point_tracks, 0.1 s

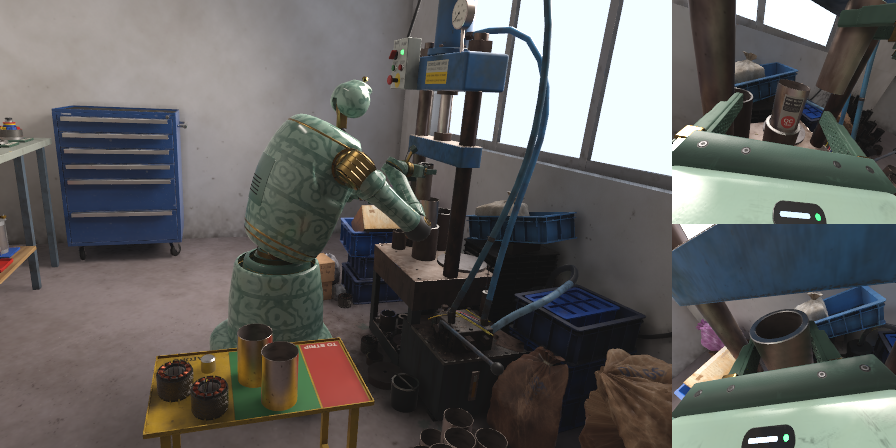R 375 -220 1865, 75 -4 66, 64 25 -72, 61. L 258 -130 2013, 98 6 -17, -18 27 -95, 108. Base. Camera 1141, 5 -96 -28
0: (407.1, 168.4, 1.786)
1: (418.4, 167.9, 1.894)
2: (433.8, 171.2, 1.836)
10: (366.1, 192.3, 2.033)
11: (392.2, 196.8, 1.953)
12: (393.8, 190.8, 2.074)
base: (0.000, 0.000, 0.000)

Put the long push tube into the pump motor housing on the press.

0: (411.0, 167.2, 1.817)
1: (422.8, 166.9, 1.921)
2: (436.2, 169.7, 1.870)
10: (366.0, 192.2, 2.033)
11: (392.1, 196.7, 1.952)
12: (393.7, 190.7, 2.073)
